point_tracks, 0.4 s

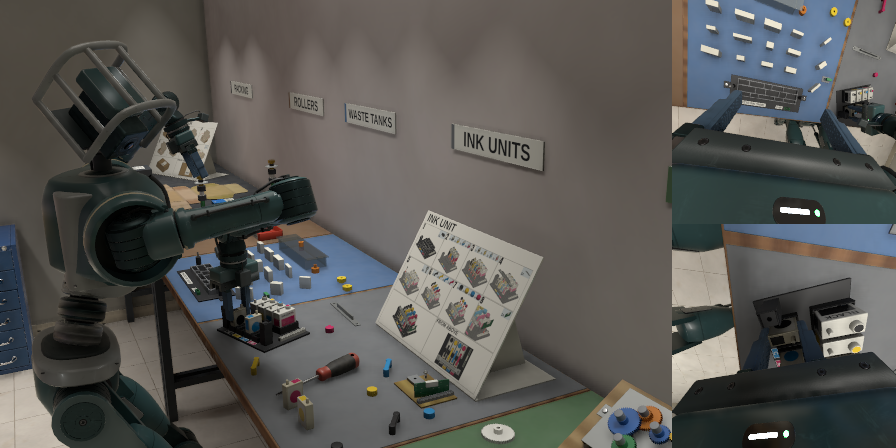R -235 211 1733, 4 96 27, 72 -22 66, 37. L -381 -142 2012, 40 89 23, 36 8 -93, 110. Base. Camera 703, -4 -96 -27
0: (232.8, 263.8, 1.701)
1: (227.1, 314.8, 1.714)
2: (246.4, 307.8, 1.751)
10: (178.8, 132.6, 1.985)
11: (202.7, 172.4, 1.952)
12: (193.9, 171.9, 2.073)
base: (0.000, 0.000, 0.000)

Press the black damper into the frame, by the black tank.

0: (233.5, 267.0, 1.702)
1: (229.7, 317.2, 1.719)
2: (244.8, 311.8, 1.749)
10: (179.5, 132.7, 1.986)
11: (203.4, 172.5, 1.953)
12: (194.5, 172.0, 2.074)
